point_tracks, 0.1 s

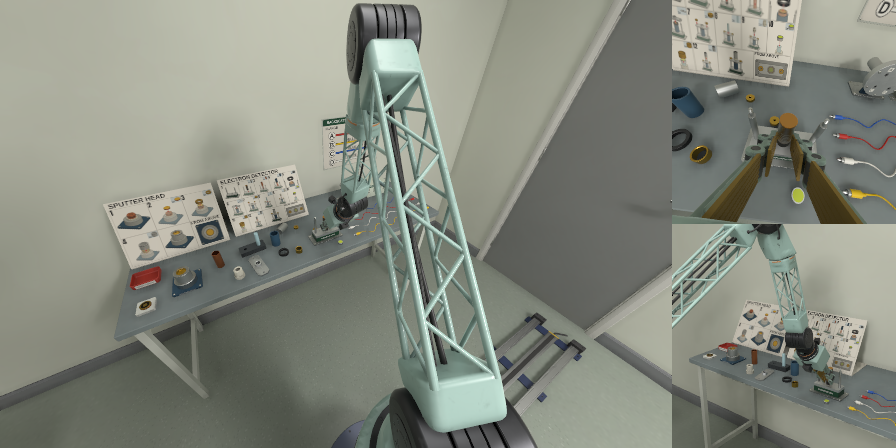R -45 11 1131, -31 26 91, 87 -30 38, 26. Base. Camera 776, 0 -80 -61
0: (333.5, 218.6, 1.022)
1: (322.0, 226.5, 1.122)
2: (330.2, 223.7, 1.140)
base: (0.000, 0.000, 0.000)

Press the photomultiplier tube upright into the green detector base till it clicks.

0: (333.5, 218.4, 1.021)
1: (324.4, 225.7, 1.127)
2: (327.9, 224.5, 1.134)
